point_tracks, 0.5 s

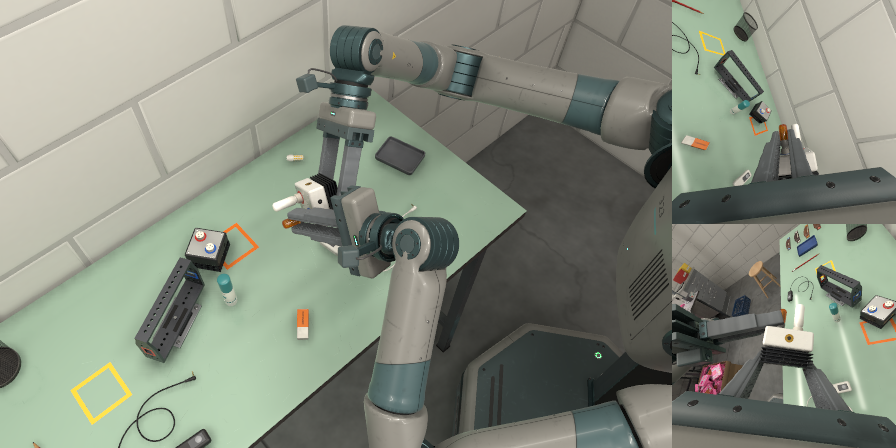R -6 -35 1026, -15 96 23, -40 -27 87, 70. L -60 -5 982, -70 -12 71, -24 -89 -38, 15. Base. Camera 1099, -1 -55 -84
0: (342.2, 133.4, 0.998)
1: (342.1, 209.5, 0.987)
2: (321.3, 196.7, 1.065)
10: (350.5, 229.5, 0.897)
11: (295.6, 210.7, 0.975)
12: (301.1, 229.6, 0.988)
base: (0.000, 0.000, 0.000)

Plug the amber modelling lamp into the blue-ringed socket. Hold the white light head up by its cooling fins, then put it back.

0: (342.8, 132.6, 0.998)
1: (341.5, 207.9, 0.991)
2: (323.0, 196.7, 1.060)
10: (350.4, 229.1, 0.897)
11: (294.5, 206.3, 0.973)
12: (302.4, 233.3, 0.992)
